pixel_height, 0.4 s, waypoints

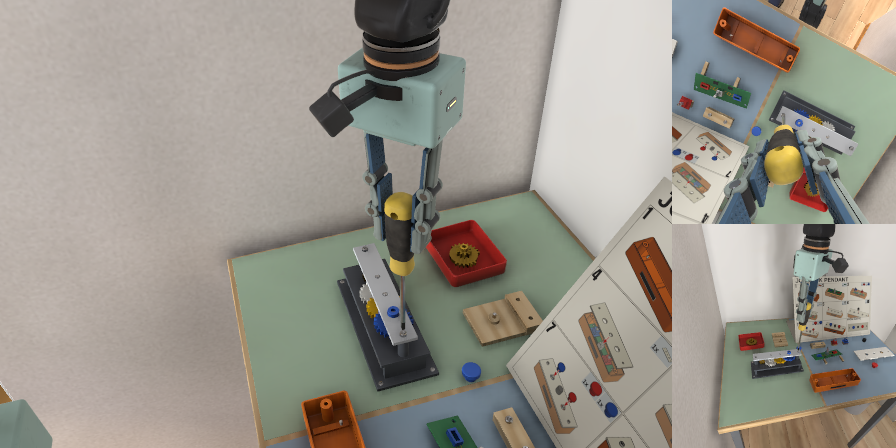R 40 402 473, 0 100 0, -83 0 56, 31. Base. Camera 652, -5 64 77, 100 7 0

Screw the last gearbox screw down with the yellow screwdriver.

R400224250500400500494
